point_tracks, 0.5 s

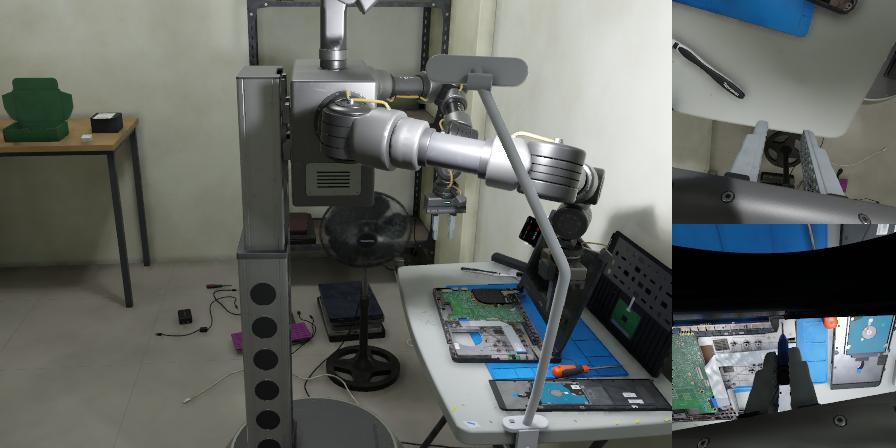R 475 184 1399, -6 94 35, 18 35 -92, 11. L 305 31 1835, -1 93 36, -100 2 -8, 33. Base. Camera 803, 1 -93 -36
0: (563.1, 257.1, 1.358)
1: (549.5, 304.2, 1.414)
2: (556.5, 311.0, 1.385)
10: (444.6, 194.1, 1.792)
11: (432.5, 234.1, 1.833)
12: (450.8, 233.7, 1.837)
base: (0.000, 0.000, 0.000)

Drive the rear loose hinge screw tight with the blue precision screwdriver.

0: (554.3, 249.5, 1.361)
1: (546.0, 301.2, 1.398)
2: (555.8, 302.0, 1.393)
10: (444.4, 194.0, 1.792)
11: (432.4, 234.1, 1.833)
12: (450.6, 233.6, 1.838)
